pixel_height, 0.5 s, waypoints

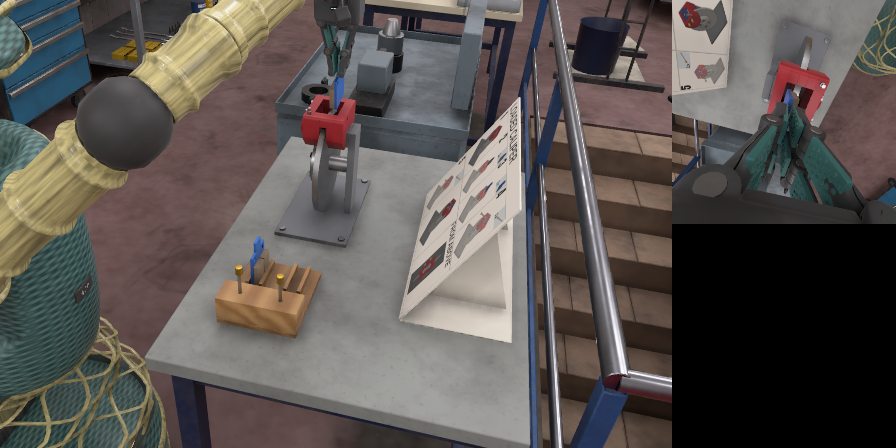R 26 419 1114, 4 99 16, -97 0 24, 5. Camera 753, 3 58 82, 100 -5 0

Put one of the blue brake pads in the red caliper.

R338065330500500500495
